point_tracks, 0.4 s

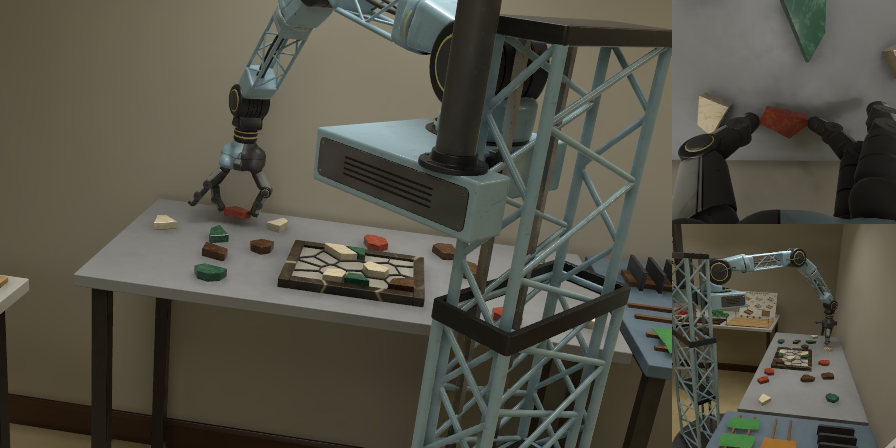R -255 -47 1987, -15 93 34, -98 -17 4, 66, tips 0 -46 176, 30 112 167, 0 43 178, -30 112 167. Base. Camera 681, 11 -94 -33
0: (241.8, 160.7, 1.946)
1: (253.1, 207.7, 1.985)
2: (220.8, 202.1, 1.989)
3: (0.000, -0.046, 0.176)
4: (0.030, 0.112, 0.167)
5: (0.000, 0.043, 0.178)
6: (-0.030, 0.112, 0.167)
base: (0.000, 0.000, 0.000)

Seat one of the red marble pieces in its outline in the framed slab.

0: (251.8, 153.3, 1.906)
1: (260.3, 201.0, 1.944)
2: (233.2, 196.2, 1.949)
3: (0.000, -0.037, 0.175)
4: (0.030, 0.099, 0.175)
5: (0.000, 0.031, 0.176)
6: (-0.030, 0.099, 0.175)
